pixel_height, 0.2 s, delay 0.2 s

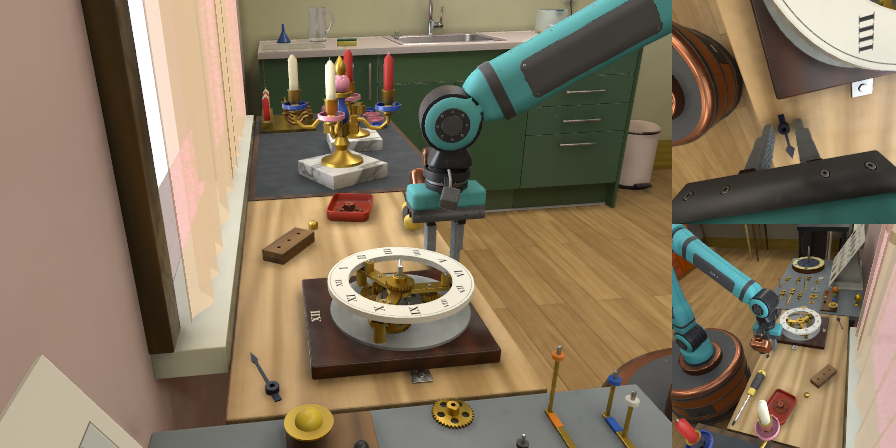R 159 402 794, 0 100 0, -99 0 -11, 28. Camera 417, -1 39 92, 100 3 0

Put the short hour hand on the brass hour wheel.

R442257015500500500472
